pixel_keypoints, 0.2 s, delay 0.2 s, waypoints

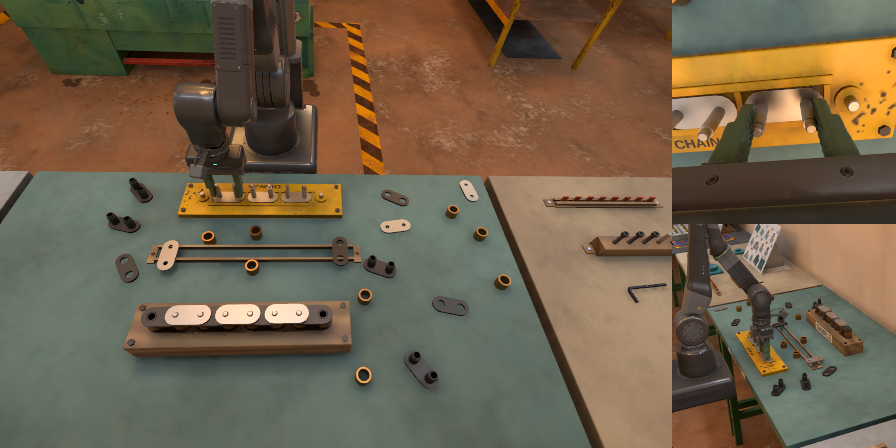R -255 -78 775, -5 60 80, -100 0 -5, 50. Base. Camera 626, 5 -60 -80

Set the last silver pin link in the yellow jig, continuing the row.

R378389501409449501373449499 B500500500
